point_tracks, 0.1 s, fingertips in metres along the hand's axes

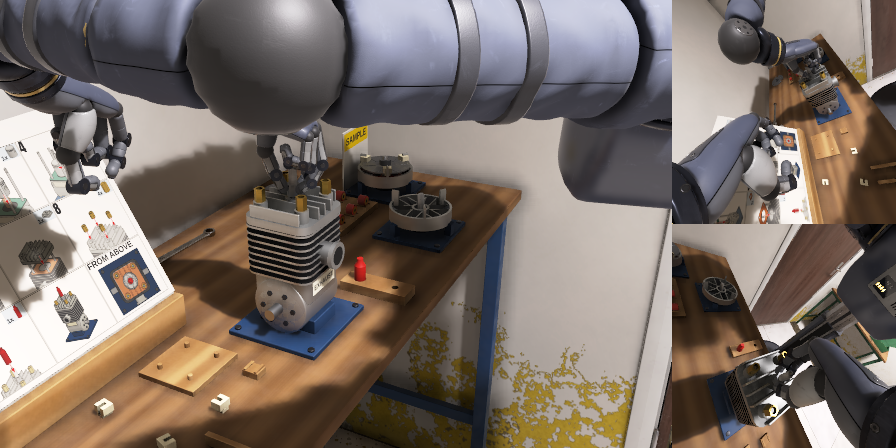R -59 -55 979, 2 91 42, 99 -8 13, 8, tips 15 36 124, 24 61 125, 6 58 125, -10 40 64, -21 39 57. L -246 -39 773, 1 91 42, -23 41 -88, 12, tips 17 -28 106, 17 -67 108, 7 -43 74, -10 -40 66, -22 -39 59. Base. Camera 1380, -1 -91 -42
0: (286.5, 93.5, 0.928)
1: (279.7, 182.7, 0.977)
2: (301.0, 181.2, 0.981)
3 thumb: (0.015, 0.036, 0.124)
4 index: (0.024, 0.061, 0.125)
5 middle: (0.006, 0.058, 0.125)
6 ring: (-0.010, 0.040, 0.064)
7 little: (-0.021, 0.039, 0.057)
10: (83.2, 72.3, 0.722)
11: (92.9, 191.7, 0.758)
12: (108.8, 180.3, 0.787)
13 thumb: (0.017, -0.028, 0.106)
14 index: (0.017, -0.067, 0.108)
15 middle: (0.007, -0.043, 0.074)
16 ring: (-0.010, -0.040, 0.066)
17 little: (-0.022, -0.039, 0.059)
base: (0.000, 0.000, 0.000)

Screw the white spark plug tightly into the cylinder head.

0: (286.8, 93.3, 0.929)
1: (282.6, 181.4, 0.981)
2: (297.3, 182.2, 0.978)
3 thumb: (0.017, 0.049, 0.120)
4 index: (0.023, 0.053, 0.123)
5 middle: (0.006, 0.053, 0.122)
6 ring: (-0.010, 0.040, 0.061)
7 little: (-0.021, 0.040, 0.056)
10: (83.2, 72.3, 0.722)
11: (92.8, 191.7, 0.758)
12: (108.8, 180.2, 0.787)
14 index: (0.017, -0.067, 0.107)
17 little: (-0.021, -0.039, 0.059)
